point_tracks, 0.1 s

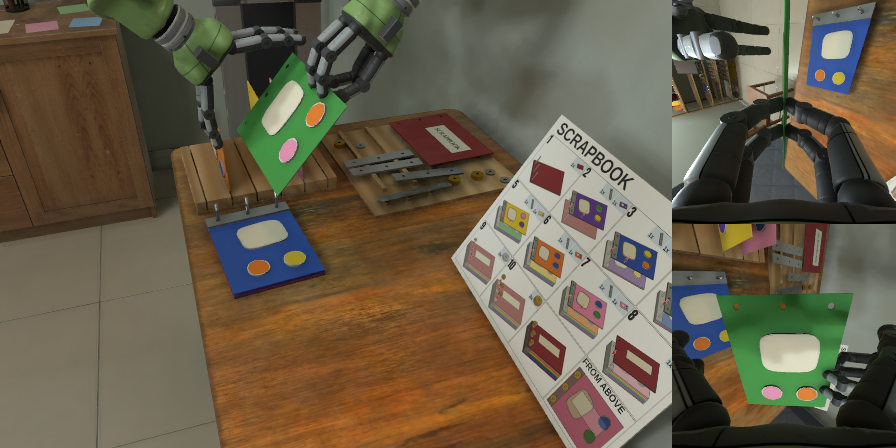R -119 -205 900, 65 41 64, 65 -73 -20, 126, tips 18 -101 127, 18 101 129, -18 103 128, -18 -101 129. L -18 -200 835, -65 73 20, 66 41 63, 0, tips 18 6 145, 18 -5 146, -18 -5 146, -18 6 146. Base. Camera 654, 0 -81 -59
0: (197.8, 46.3, 0.824)
1: (230.7, 128.1, 0.915)
2: (288.9, 55.9, 0.886)
3: (0.018, -0.101, 0.127)
4: (0.018, 0.101, 0.129)
5: (-0.018, 0.103, 0.128)
6: (-0.018, -0.101, 0.129)
10: (377.2, 19.8, 0.811)
11: (327.1, 89.9, 0.842)
12: (317.9, 82.2, 0.829)
13: (0.018, 0.006, 0.145)
14: (0.018, -0.005, 0.146)
15: (-0.018, -0.005, 0.146)
16: (-0.018, 0.006, 0.146)
base: (0.000, 0.000, 0.000)

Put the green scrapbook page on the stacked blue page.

0: (200.9, 51.3, 0.826)
1: (234.9, 131.6, 0.918)
2: (291.9, 58.7, 0.886)
4: (0.018, 0.103, 0.128)
6: (-0.018, -0.102, 0.128)
10: (377.0, 19.6, 0.811)
11: (326.9, 89.7, 0.841)
12: (317.7, 82.1, 0.829)
13: (0.018, -0.019, 0.130)
14: (0.018, 0.031, 0.118)
15: (-0.018, 0.034, 0.117)
16: (-0.018, -0.032, 0.118)
